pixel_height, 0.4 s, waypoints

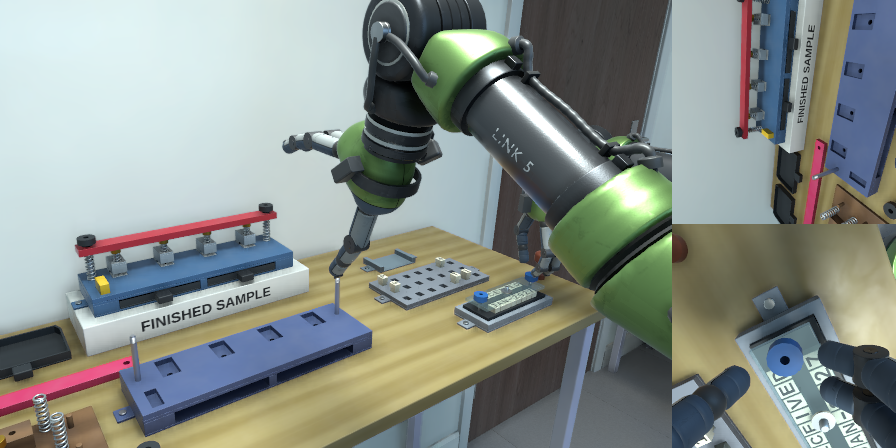R 373 392 905, -1 100 3, 23 3 -97, 40, tips 0 -29 146, 12 28 147, -12 28 146. L -15 181 571, -48 55 68, 31 83 -45, 126, tips 0 75 145, 12 -74 147, -12 -74 147. Base. Camera 471, 1 34 94, 100 -2 0

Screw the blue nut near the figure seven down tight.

R532263074497489498499t500500500i500501500m500501500 L319203290500500500500 B500500500
